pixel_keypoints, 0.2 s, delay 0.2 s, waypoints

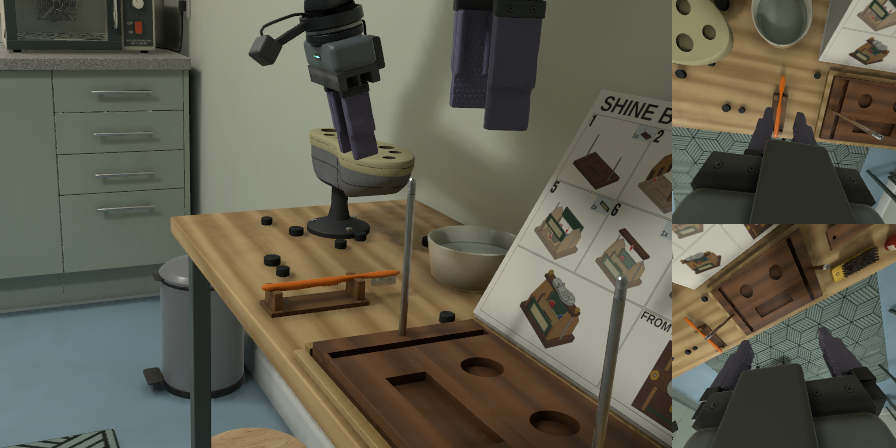R 110 -89 588, -4 96 28, 8 28 -96, 94. L 24 -93 926, 20 91 36, 35 28 -89, 30. Base. Camera 367, 4 -96 -28

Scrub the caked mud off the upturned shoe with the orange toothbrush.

R664100499 L514331536542485535526467534 B500500500
